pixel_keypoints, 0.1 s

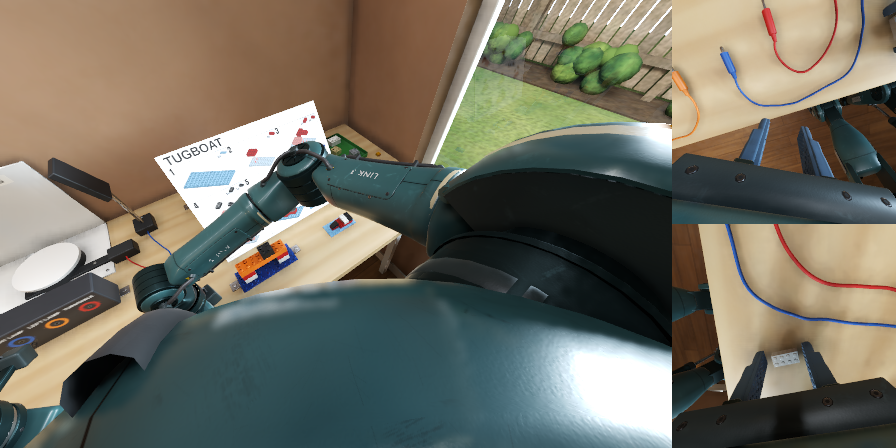R -281 226 526, 0 60 80, -79 -49 37, 46. L -399 321 360, 1 59 81, 99 -9 5, 38. Base. Head -37 54. Camera 1349, 0 -59 -80

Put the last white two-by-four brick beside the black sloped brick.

R353617499390657496371626501 L161816501 B500500500
